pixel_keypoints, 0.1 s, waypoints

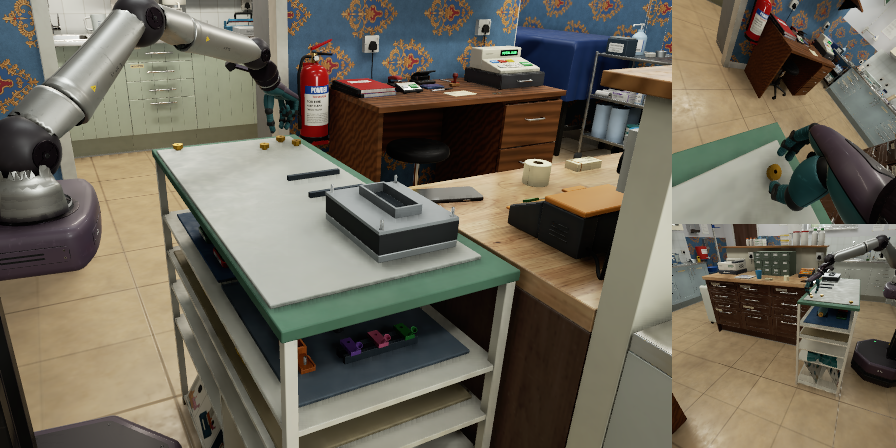R -160 -272 1588, -2 92 40, 50 -34 80, 37, tips 15 20 124, 23 73 125, 6 73 125, -10 40 66, -22 39 60. Base. Camera 1294, 2 -92 -40

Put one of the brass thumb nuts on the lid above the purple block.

R442291502438359504448354500t500500500i500500500m500500500r501500500l500500501 B500500500
